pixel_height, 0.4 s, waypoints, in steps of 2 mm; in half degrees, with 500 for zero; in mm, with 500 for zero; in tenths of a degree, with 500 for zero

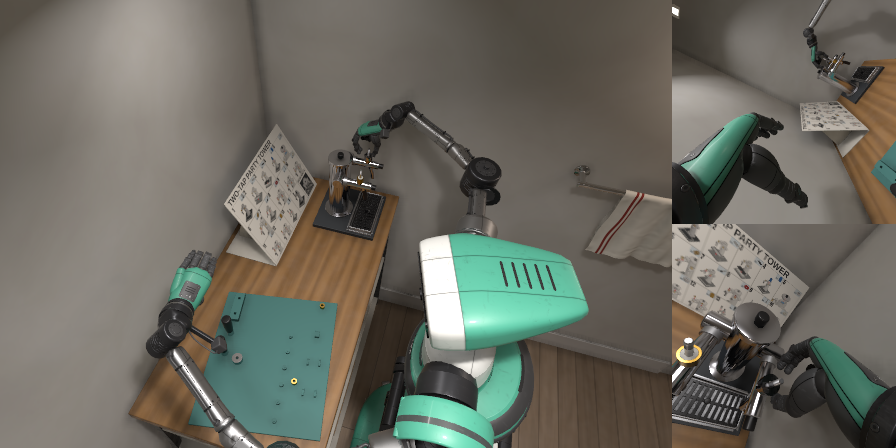R 122 1053 1222, 0 100 0, -90 0 43, 35, tips 13 20 124, 23 69 125, 6 70 125, -10 40 66, -22 39 59. L -307 923 595, -25 76 60, -39 49 -78, 96, tips 15 12 123, 21 -106 124, 4 -106 125, -13 -107 122, -28 -104 102. Base. Camera 2084, 1 76 65, 100 -2 0

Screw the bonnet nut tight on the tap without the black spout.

R365156516500500500496t505506500i500501500m500500500r500501500l500500500 L199281581500500500500 B500500500
